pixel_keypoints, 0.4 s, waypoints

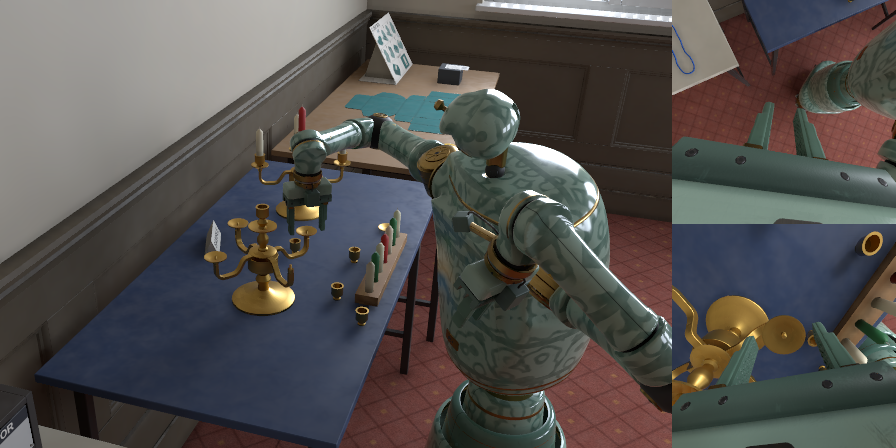R -73 8 1806, -3 88 47, 93 -14 33, 69. L 198 135 1090, -28 64 71, 80 -25 55, 26. Base. Camera 985, 3 -89 -45

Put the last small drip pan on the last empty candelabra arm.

R486407523467476521503469522 L667561500 B500500500
